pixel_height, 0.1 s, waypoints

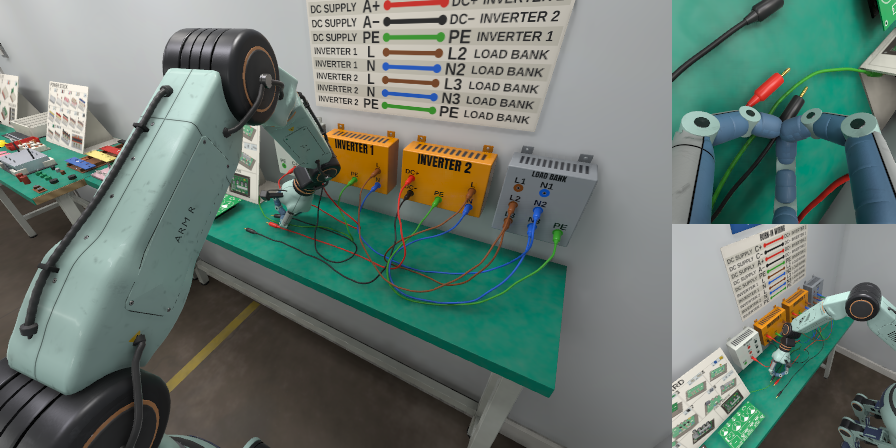R -180 495 743, -50 79 34, 16 -31 94, 1, tips 0 -10 133, 5 2 130, -7 6 133. Camera 519, -4 58 81, 100 6 0

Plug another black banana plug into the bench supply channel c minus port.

R281213034500499500499t500510494i491495493m512491490
